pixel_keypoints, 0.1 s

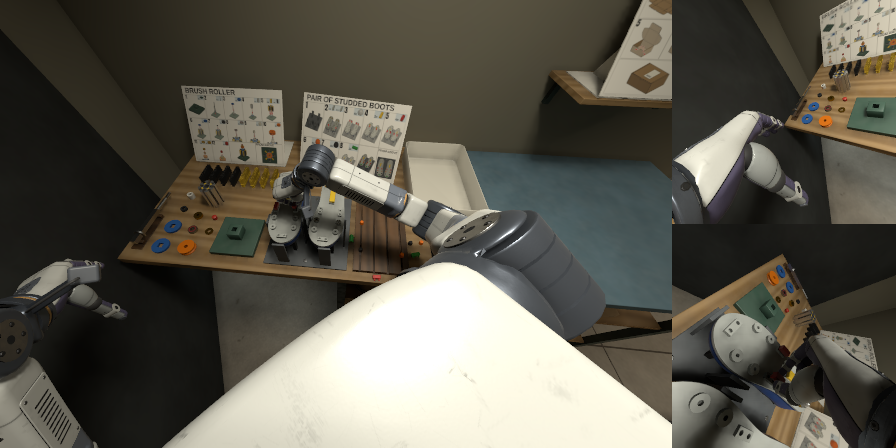R -130 -65 692, 9 28 96, -99 -4 11, 1, tips 15 36 124, 16 58 126, 6 45 65, -10 42 58, -22 42 52. L -437 126 426, -5 41 91, 69 67 -27, 96, tips 15 12 123, 21 -106 124, 4 -106 125, -13 -107 122, -28 -104 102. Base. Head -40 54. Camera 672, 0 -58 -81

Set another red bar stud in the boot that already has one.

R445443499460467501455467499t501507498i501492497m500500500r500500500l500500499 B500500500
